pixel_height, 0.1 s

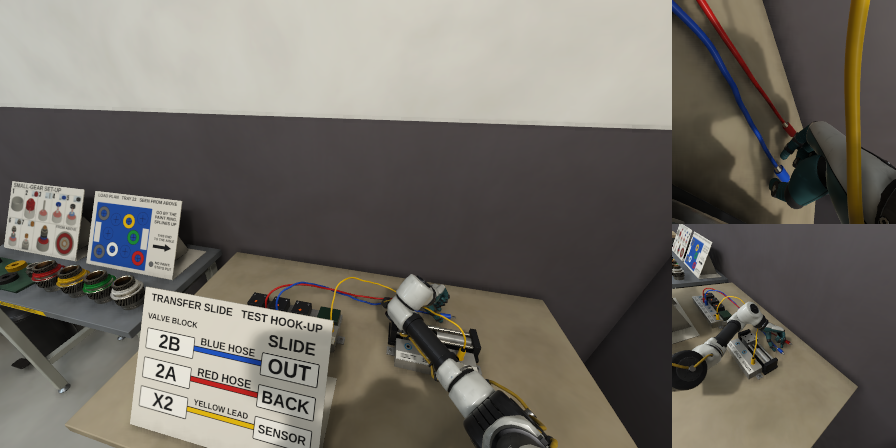R 335 638 563, 56 81 -15, 25 0 97, 18, tips 15 24 124, 15 70 125, 6 43 74, -10 40 66, -21 39 59. Base. Head -31 28. Camera 654, 0 49 87, 100 -1 0

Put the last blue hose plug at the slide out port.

R441313016500498500492t500507498i501492498m500500499r500501499l500500499 B500500500
